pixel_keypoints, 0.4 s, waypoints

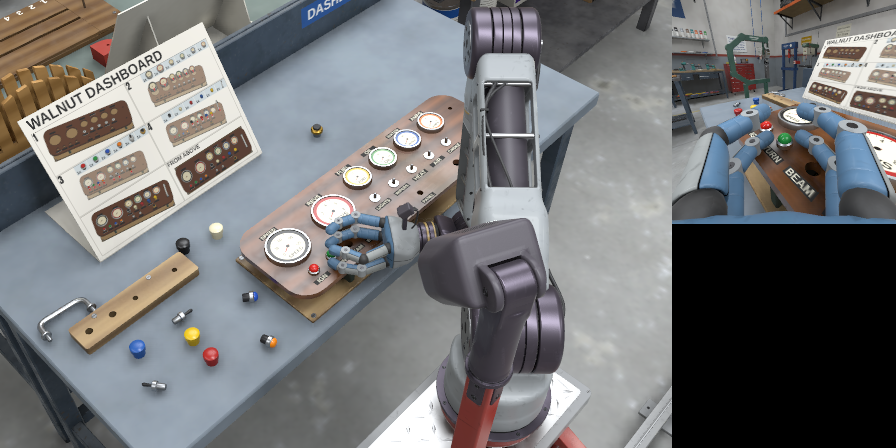R -1 40 1426, -99 8 -8, -11 -75 65, 28, tips 19 -22 147, 18 22 147, -18 21 148, -18 -21 148. Base. Camera 1184, 0 -67 -74

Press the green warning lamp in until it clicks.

R564515494499535497497513491t500507500i500492500m500489498r500511498 B500500500
